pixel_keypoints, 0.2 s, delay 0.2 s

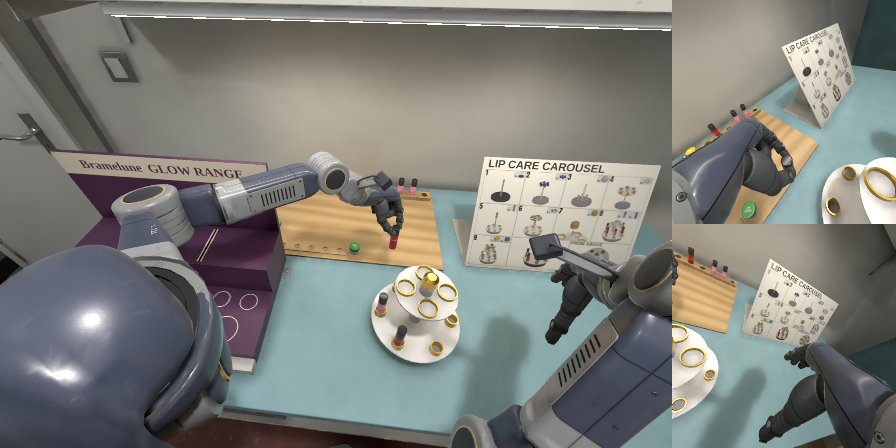R 346 126 448, 0 70 71, 56 -59 58, 96, tips 15 -12 123, 21 106 124, 4 106 125, -13 107 122, -28 104 102. L 142 10 688, 38 83 42, -62 56 -55, 5, tips 16 -32 124, 16 -61 125, 7 -44 63, -10 -43 56, -22 -42 51. Base. Head 34 45. Camera 665, 0 -70 -71

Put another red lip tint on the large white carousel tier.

R772549502716664501724580501t500500500 L543439500557508503560501498t501488496i502511496m500500500r500500500l501501501 B495506531
